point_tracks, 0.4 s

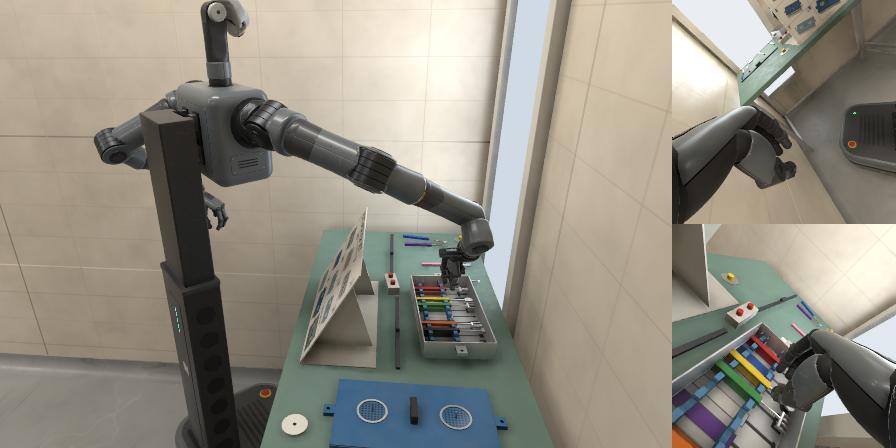R 334 171 1383, 0 92 40, -12 -40 91, 19, tips 16 29 124, 25 65 125, 6 64 124, -13 40 67. L -472 7 1838, 1 91 41, -98 -6 17, 19, tips 17 -29 123, 25 -65 124, 6 -64 124, -13 -40 67. Base. Camera 810, -1 -91 -40
0: (453.4, 244.6, 1.335)
1: (451.7, 285.0, 1.365)
2: (447.1, 278.1, 1.401)
3: (0.016, 0.029, 0.124)
4: (0.025, 0.065, 0.125)
5: (0.006, 0.064, 0.124)
6: (-0.013, 0.040, 0.067)
10: (209.6, 195.9, 1.789)
11: (208.7, 224.5, 1.842)
12: (218.1, 225.1, 1.835)
13: (0.017, -0.029, 0.123)
14: (0.025, -0.065, 0.124)
15: (0.006, -0.064, 0.124)
16: (-0.013, -0.040, 0.067)
base: (0.000, 0.000, 0.000)

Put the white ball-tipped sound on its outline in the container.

0: (453.7, 244.7, 1.337)
1: (451.9, 285.2, 1.366)
2: (447.4, 278.3, 1.402)
4: (0.025, 0.064, 0.124)
6: (-0.013, 0.040, 0.066)
10: (210.2, 195.8, 1.791)
11: (209.2, 224.4, 1.844)
12: (218.7, 225.0, 1.837)
16: (-0.013, -0.040, 0.066)
base: (0.046, 0.003, 0.157)
